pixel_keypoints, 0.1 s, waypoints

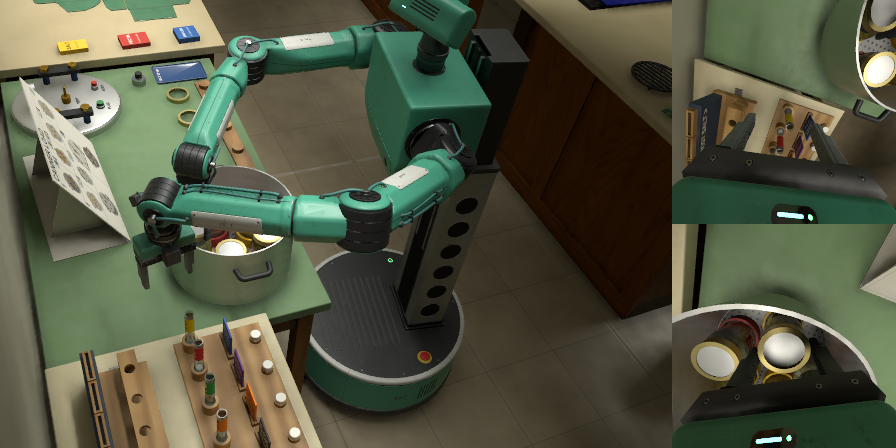R -340 7 1682, -12 69 71, -81 -48 33, 72. L -345 103 1424, -12 69 72, 84 -31 44, 82. Base. Camera 1392, 12 -69 -71

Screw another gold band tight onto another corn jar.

R358452503372518503347492502 L328513500 B500500500
